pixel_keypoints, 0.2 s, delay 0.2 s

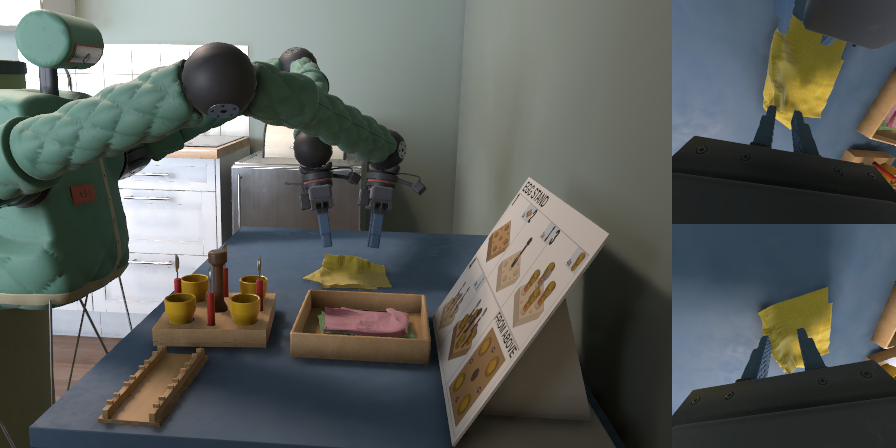R 83 40 1418, -14 99 -1, 6 -1 -100, 37. L -21 39 1413, 14 99 -1, 6 -2 -100, 23. Base. Camera 419, 2 -98 -22

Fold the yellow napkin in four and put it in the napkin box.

R546448467537527479539533474 L472445481478528490479524490
